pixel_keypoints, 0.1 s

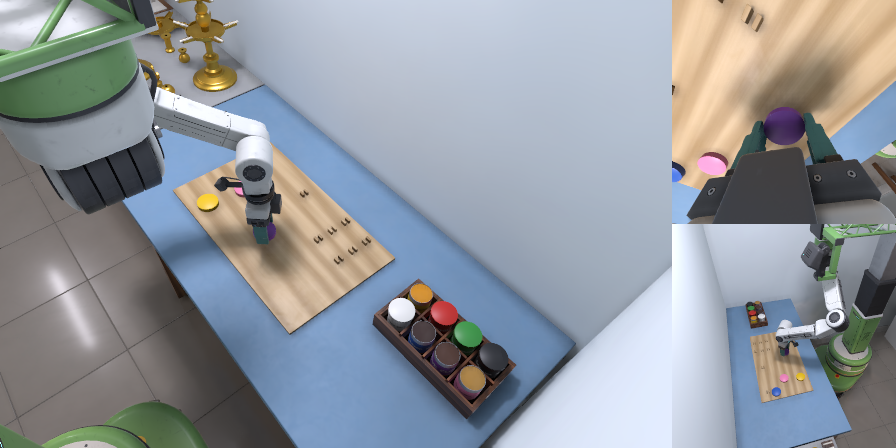R -173 12 1112, -3 63 78, -7 78 -63, 55. Base. Camera 935, 3 -63 -78

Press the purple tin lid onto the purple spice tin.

R441471472447505472443537477
